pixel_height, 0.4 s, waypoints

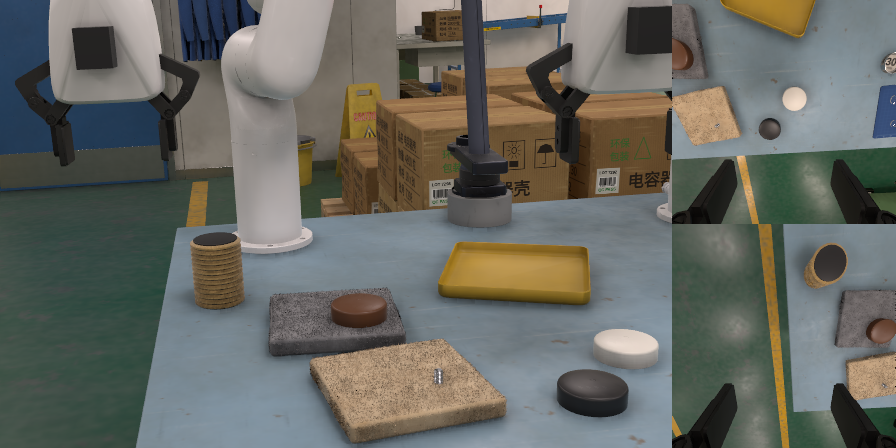R -220 138 804, 0 100 0, 100 0 7, 89. L 246 137 722, 0 100 0, 100 0 7, 89. Camera 354, -1 27 96, 100 4 0

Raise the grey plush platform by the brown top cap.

R119149215503499496460 L614147214500502500500
